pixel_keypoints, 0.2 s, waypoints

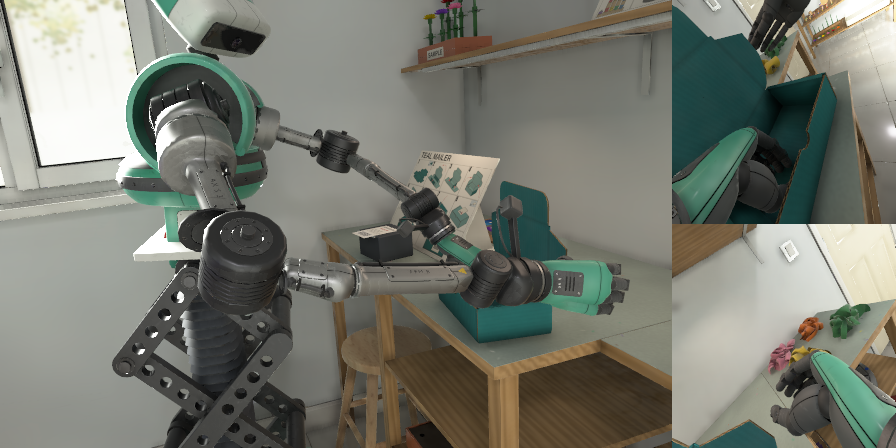R 402 74 763, 58 3 81, 81 8 -58, 18, tips 15 30 125, 21 63 125, 4 64 125, -12 64 122, -28 66 109. L 274 156 1000, 11 97 21, -79 -4 61, 19, tips 15 -30 124, 21 -63 125, 4 -64 125, -12 -63 122, -28 -66 109. Base. Camera 422, -9 -97 -23

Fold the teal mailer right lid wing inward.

R744579499742570502772575498t500500500i500501500l500500500 L627539506624620503639624507t502496500i500499500m500500500r500500500l500500500 B500500500
